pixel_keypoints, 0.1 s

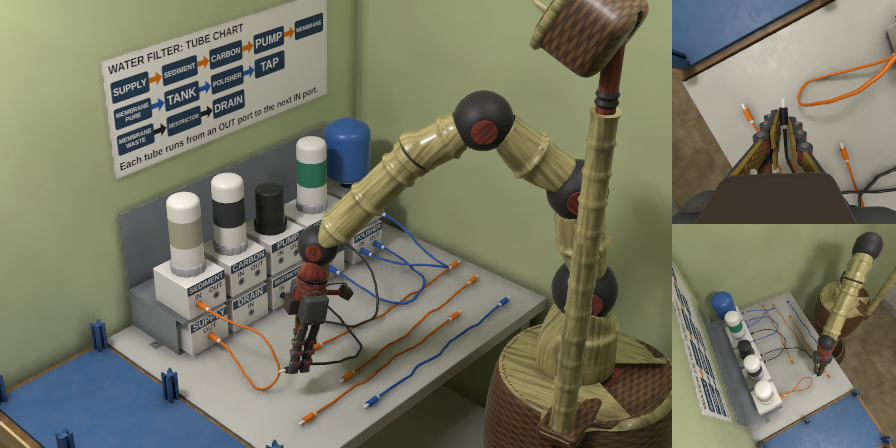R -81 288 2147, -16 89 43, -39 -46 80, 12. Camera 1418, 0 -87 -50

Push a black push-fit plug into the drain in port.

R475608512468682516466674512
